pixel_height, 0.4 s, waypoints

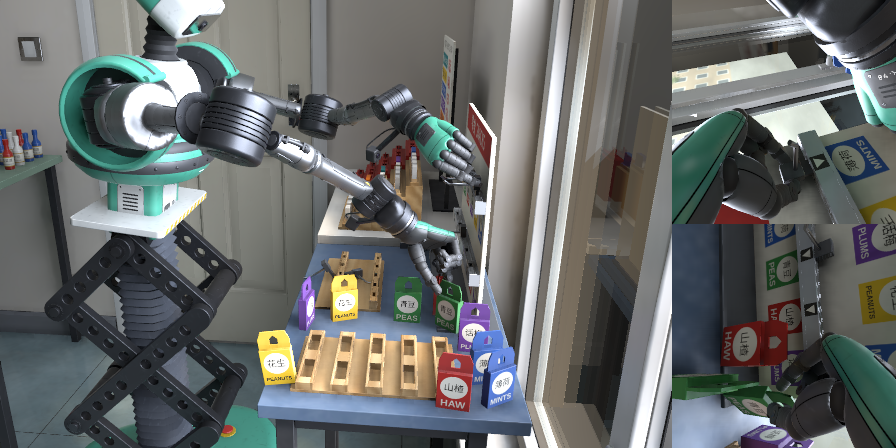R 202 499 1065, 33 87 -37, 75 0 66, 5, tips 15 32 124, 16 62 125, 6 44 74, -10 40 66, -22 39 60. L 251 297 1084, 83 55 -9, 10 1 99, 6, tips 15 -32 124, 15 -62 125, 6 -45 63, -10 -42 56, -22 -41 51. Base. Camera 583, 0 33 94, 100 0 0

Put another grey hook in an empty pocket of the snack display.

R441284084500500500499t499499500i500500500m500500500r500500500l500500500 L473184276500500500494t501488497i502512497m500500500r500500500l501501501 B500500500
